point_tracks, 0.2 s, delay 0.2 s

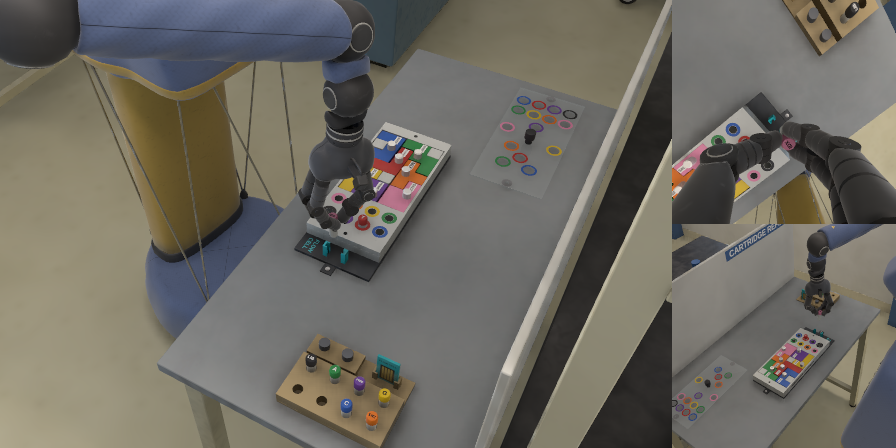R 1 -16 1261, -7 70 71, -94 19 -28, 3, tips 0 -13 176, 15 7 176, -15 18 178. Base. Camera 1916, 1 -68 -74
0: (340.4, 162.8, 1.176)
1: (341.4, 213.0, 1.264)
2: (329.3, 215.3, 1.258)
3: (0.000, -0.013, 0.176)
4: (0.015, 0.007, 0.176)
5: (-0.015, 0.018, 0.178)
base: (0.000, 0.000, 0.000)

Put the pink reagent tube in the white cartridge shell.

0: (344.5, 123.7, 1.257)
1: (344.3, 173.0, 1.345)
2: (334.5, 174.8, 1.340)
3: (0.000, -0.004, 0.172)
4: (0.015, 0.004, 0.175)
5: (-0.015, 0.007, 0.174)
